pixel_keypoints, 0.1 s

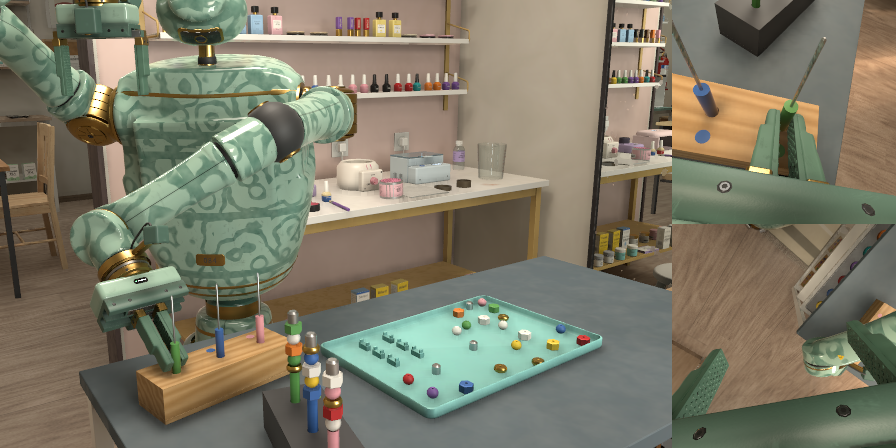R -355 -210 991, 1 97 23, 100 1 -9, 110. L -204 167 805, 55 73 -42, -73 16 -66, 9. Base. Camera 410, -1 -97 -23

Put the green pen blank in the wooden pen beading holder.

R262173500 L297588501320706494353689508 B500500500
